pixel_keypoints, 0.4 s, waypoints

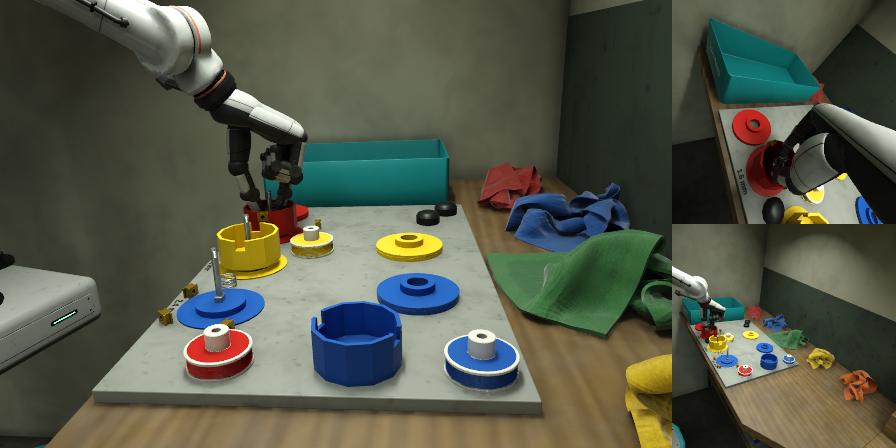R -108 -35 870, 5 95 31, 83 -21 52, 8, tips 22 45 177, 22 84 178, 10 63 92, -15 61 81, -31 58 74. Base. Camera 1095, -5 -95 -30

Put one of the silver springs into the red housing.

R427358500428469501440464499t499500500i500499500m500500500r500500500l501500500 B500500500
